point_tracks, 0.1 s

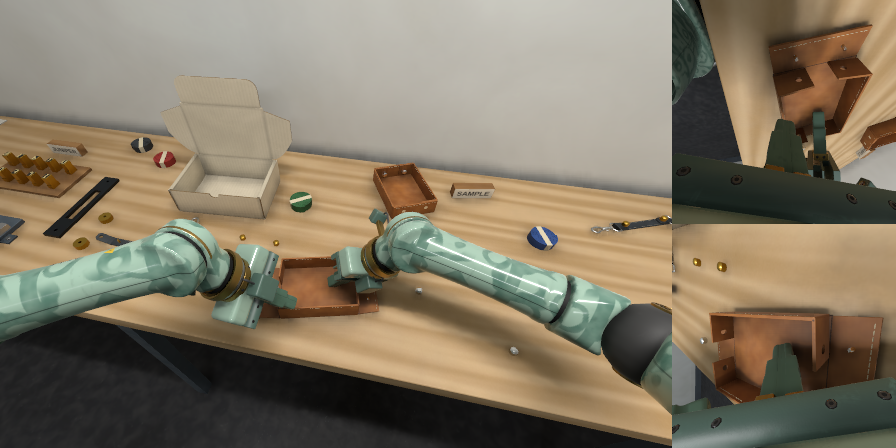R -3 113 616, -57 41 71, 81 13 57, 0. L -82 131 525, 51 44 74, 24 -90 37, 0. Base. Head 0 48. Camera 1330, 0 -67 -74
0: (373.4, 260.2, 0.531)
1: (329.6, 279.6, 0.611)
2: (337.8, 279.9, 0.622)
10: (233.2, 279.0, 0.436)
11: (288.3, 294.7, 0.529)
12: (284.8, 306.4, 0.522)
base: (0.000, 0.000, 0.000)
head: (-0.001, 0.838)

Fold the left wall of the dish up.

0: (372.8, 262.4, 0.535)
1: (329.9, 282.0, 0.616)
2: (338.1, 282.2, 0.627)
10: (231.8, 275.5, 0.436)
11: (280.1, 289.6, 0.537)
12: (274.4, 300.2, 0.533)
